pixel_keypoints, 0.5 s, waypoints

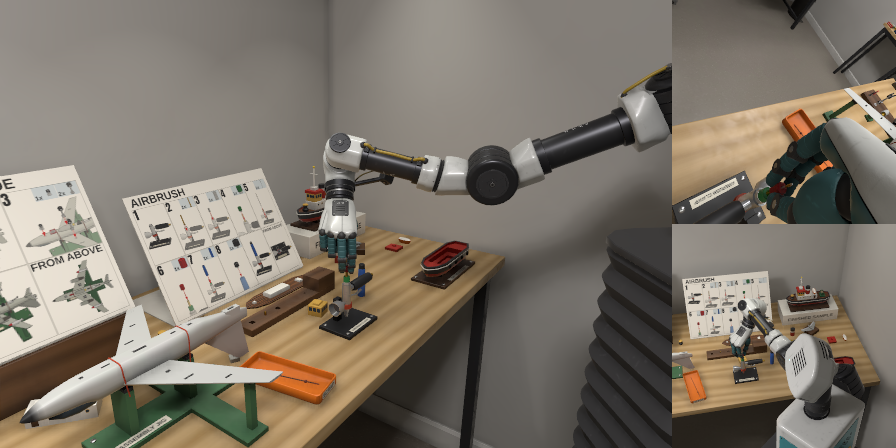R 22 86 1018, 0 95 31, -2 31 -95, 2, tips 15 38 124, 24 56 126, 6 55 125, -10 40 62, -21 39 56. Base. Camera 538, 0 -95 -31

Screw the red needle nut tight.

R511478499512559494507562504t501512496i498493497m500496497r500500496l500501496 B500500500
